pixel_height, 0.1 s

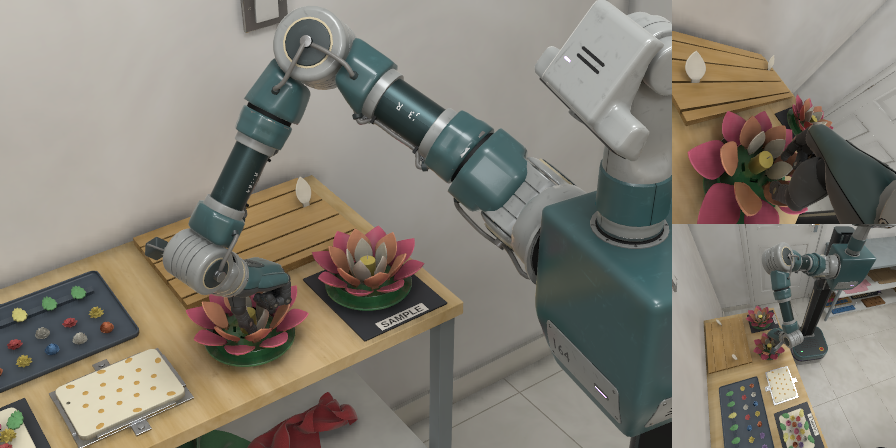R -162 977 1171, 8 100 5, 55 -8 83, 19, tips 15 23 124, 15 71 125, 6 43 74, -10 40 65, -21 38 58. Base. Camera 1035, -3 57 82, 100 5 0

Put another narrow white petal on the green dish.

R260315060500500500499t500500500i500500500m500500500r500500501l500501501 B500500500
